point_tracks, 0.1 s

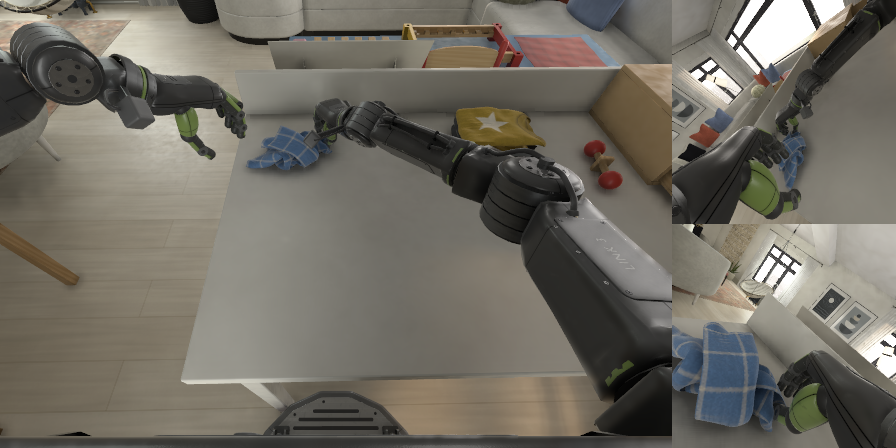R -29 -215 767, -17 27 95, -40 -90 18, 15, tips 15 30 124, 21 60 125, 4 61 125, -13 62 122, -28 64 109. L -188 -139 528, 12 47 87, -68 68 -27, 45, tips 15 -17 124, 21 -76 125, 4 -77 125, -13 -77 122, -28 -80 109. Base. Head 0 54. Camera 1376, 0 -59 -81
0: (330.7, 104.0, 0.653)
1: (325.9, 140.8, 0.764)
2: (320.3, 128.6, 0.770)
3: (0.015, 0.030, 0.124)
4: (0.021, 0.060, 0.125)
5: (0.004, 0.061, 0.125)
6: (-0.013, 0.062, 0.122)
7: (-0.028, 0.064, 0.109)
10: (183.9, 76.9, 0.423)
11: (207.3, 151.8, 0.519)
12: (237.5, 128.3, 0.537)
13: (0.015, -0.017, 0.124)
14: (0.021, -0.076, 0.125)
15: (0.004, -0.077, 0.125)
16: (-0.013, -0.077, 0.122)
17: (-0.028, -0.080, 0.109)
base: (0.000, 0.000, 0.000)
head: (0.000, 0.942)

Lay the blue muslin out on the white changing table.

0: (330.7, 104.2, 0.653)
1: (325.4, 139.7, 0.765)
2: (320.9, 130.1, 0.770)
3: (0.015, 0.034, 0.124)
4: (0.021, 0.057, 0.125)
5: (0.004, 0.056, 0.125)
6: (-0.013, 0.057, 0.122)
7: (-0.028, 0.059, 0.109)
10: (183.8, 77.0, 0.423)
11: (207.2, 151.9, 0.519)
12: (237.5, 128.2, 0.537)
14: (0.021, -0.077, 0.125)
